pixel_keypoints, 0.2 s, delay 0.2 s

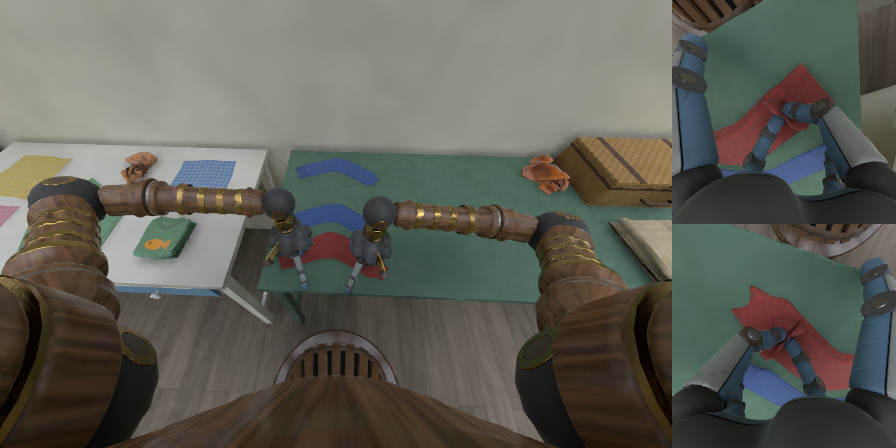R 105 129 784, 0 56 83, -84 -45 30, 3, tips 0 -9 179, 125 0 173, 0 14 177, -124 0 173. L -142 106 800, 0 56 83, -94 29 -19, 5, tips 0 12 178, 125 0 172, 0 -13 177, -125 0 173. Base. Head 0 56. Camera 1547, 0 -55 -83

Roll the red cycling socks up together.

R535531498540563489522547507t500473500i521500485m500521501r479500485 L453518499448548493468539504t500524501i521500485m500477501r478500485 B500500500
